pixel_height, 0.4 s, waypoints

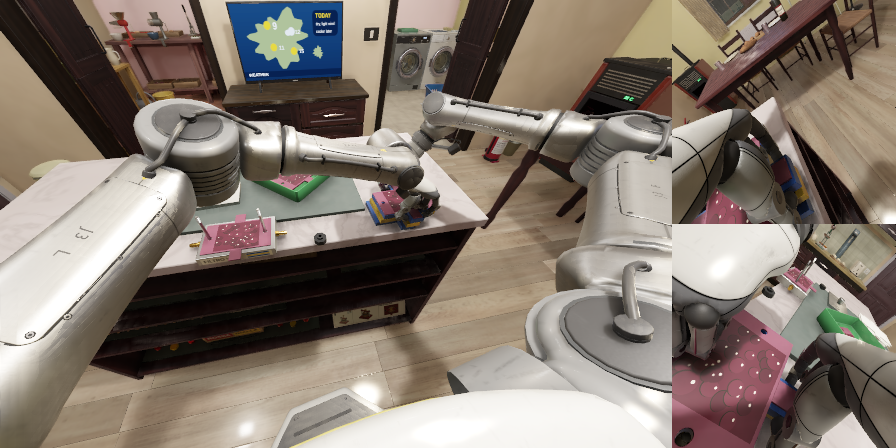R 181 435 570, 0 100 -1, -97 0 -23, 22, tips 15 22 122, 17 74 123, 7 48 68, -11 47 60. L 216 435 442, 0 100 0, -97 0 -23, 23, tips 15 -23 122, 17 -76 124, 7 -48 68, -11 -46 60. Base. Head -19 46. Camera 466, 0 72 70, 100 0 0

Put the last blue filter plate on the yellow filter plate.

R393190029500500500505t499497500i499506501m500500502r500500501 L413218030500500500506t499505500i499496500m500500502r500500502 B500500500 E500500
